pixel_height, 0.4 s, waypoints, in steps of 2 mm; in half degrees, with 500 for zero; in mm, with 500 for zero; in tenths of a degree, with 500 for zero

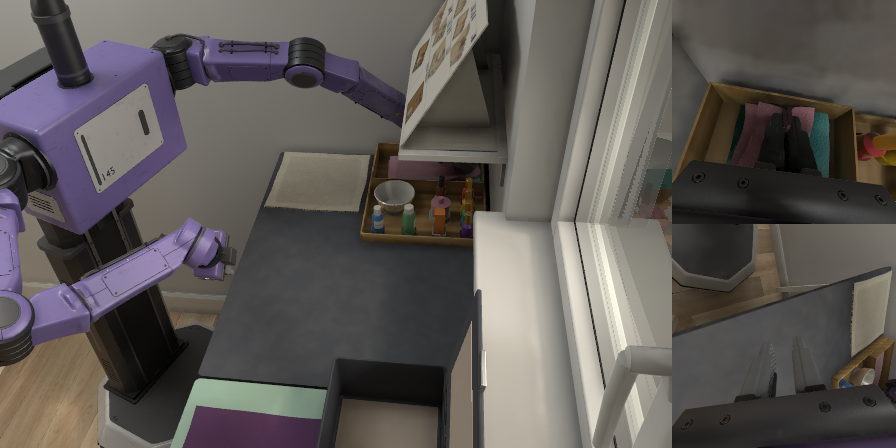R -298 949 980, 9 82 57, 13 -58 81, 22. L 277 1022 1380, 70 70 -11, -16 0 -99, 8. Base. Camera 1829, -5 66 75, 100 7 0

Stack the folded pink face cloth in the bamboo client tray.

R226263440 L467166401501500502498 B500500500
